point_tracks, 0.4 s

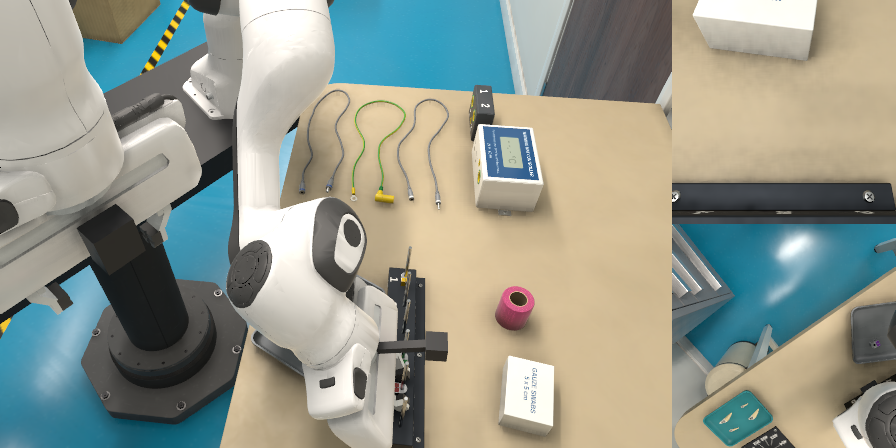R -194 32 478, 0 66 75, 67 -55 49, 80. L 82 209 728, 61 57 54, -11 74 -66, 27. Camera 725, 0 -66 -75
0: (53.4, 154.6, 0.388)
1: (51.7, 297.9, 0.454)
2: (155.1, 228.4, 0.503)
10: (342.5, 342.7, 0.663)
11: (398.3, 402.7, 0.712)
12: (399.5, 368.8, 0.743)

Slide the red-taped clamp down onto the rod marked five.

0: (53.5, 154.5, 0.389)
1: (51.8, 297.9, 0.454)
2: (155.1, 228.4, 0.503)
10: (331.3, 334.3, 0.650)
11: (388.9, 395.9, 0.700)
12: (390.6, 361.6, 0.731)
